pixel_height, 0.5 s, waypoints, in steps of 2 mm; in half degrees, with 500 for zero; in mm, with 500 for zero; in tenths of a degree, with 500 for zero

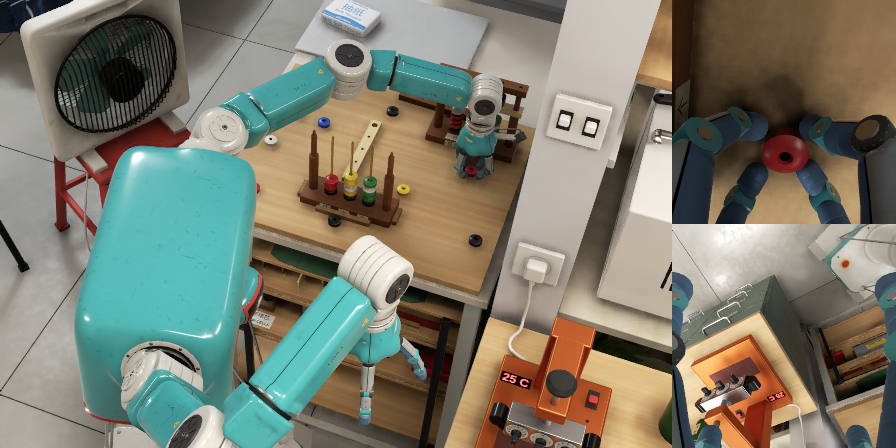R 71 1152 730, 0 100 0, 6 0 100, 126, tips 0 -73 123, 72 0 123, 0 72 123, -72 0 123. L 336 1573 1513, 0 100 0, 63 0 -78, 32, tips 0 22 123, 22 0 124, 0 -24 123, -21 0 124. Base. Camera 2349, 2 76 65, 100 -3 0

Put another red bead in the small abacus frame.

R366369599 L470168388500500500477t500495500i495500500m500508500r505500500 B500500500
